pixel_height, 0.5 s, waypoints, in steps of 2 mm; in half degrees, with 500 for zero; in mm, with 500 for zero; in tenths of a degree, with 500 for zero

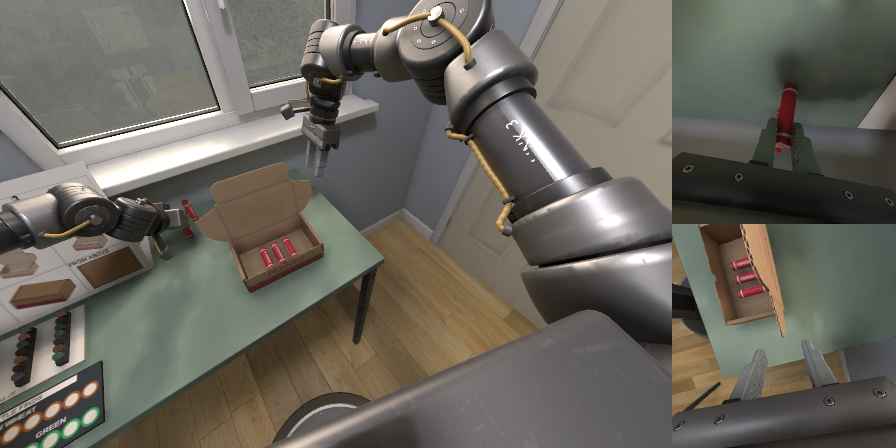R -57 380 549, -20 96 -17, -52 4 85, 44. L -450 520 477, -13 75 65, -98 0 -20, 18. Base. Camera 1385, 0 74 67, 100 0 0

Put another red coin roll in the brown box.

R314166503 L167210470493519505498 B500500500
